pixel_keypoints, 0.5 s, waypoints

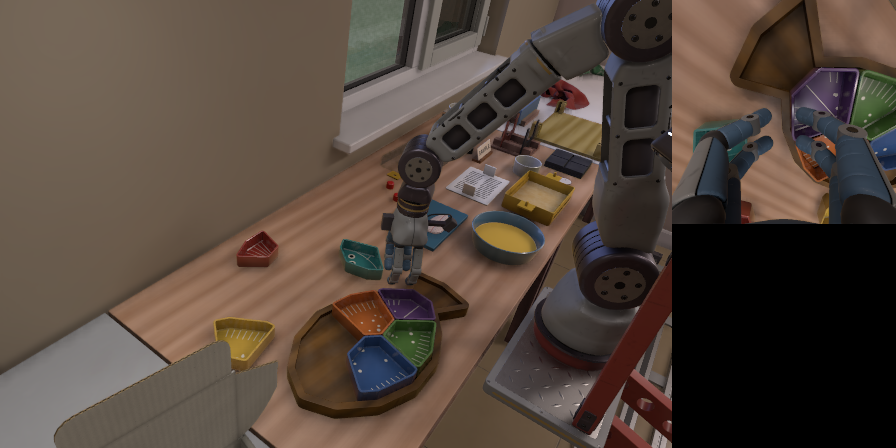R 129 97 1038, -9 83 55, 4 56 -83, 26, tips 18 -21 146, 18 21 146, -18 22 146, -18 -22 147. Base. Camera 752, 8 -81 -58

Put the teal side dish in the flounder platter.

R536446624531503619527522620t500500500i500501500m500501500r500500500 B500500500
